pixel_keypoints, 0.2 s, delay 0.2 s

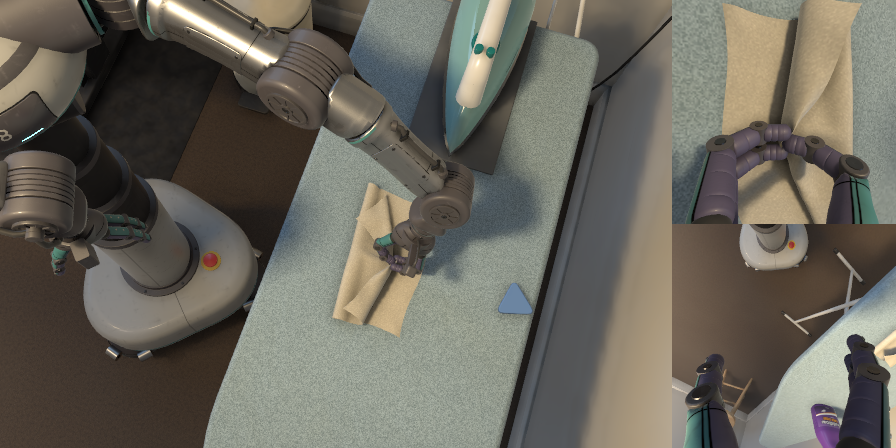R -260 29 773, 0 32 95, 90 -42 14, 83, tips 0 -50 96, 8 49 97, -8 49 97. L 79 57 976, -32 53 79, -90 -43 -8, 0, tips 0 5 85, 8 -1 86, -8 -2 86. Camera 1843, 0 -32 -95

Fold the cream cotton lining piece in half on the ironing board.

R225484500 L593492505556559506569568505t500491493i500508495m500507496
